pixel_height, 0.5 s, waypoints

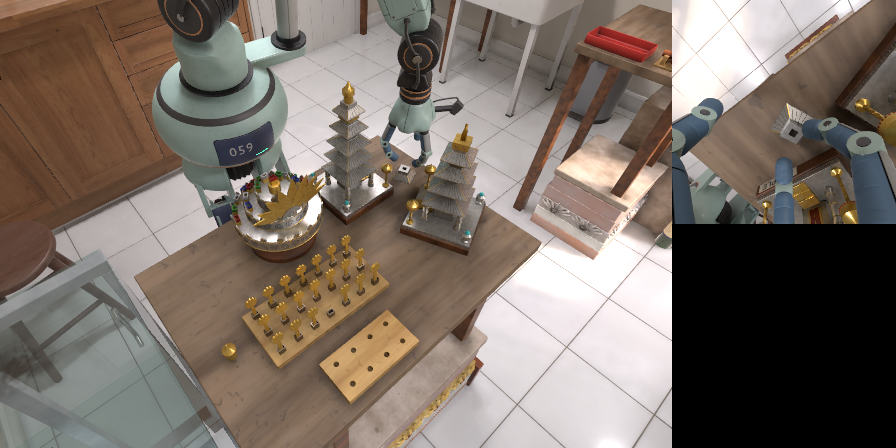R 141 599 716, 1 100 3, -44 4 -90, 68, tips 0 -70 147, 24 14 147, -24 14 147. Base. Camera 655, -2 76 65, 100 3 0

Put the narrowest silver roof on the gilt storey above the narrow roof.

R405162029500500500501t500500500i500500500m500501500
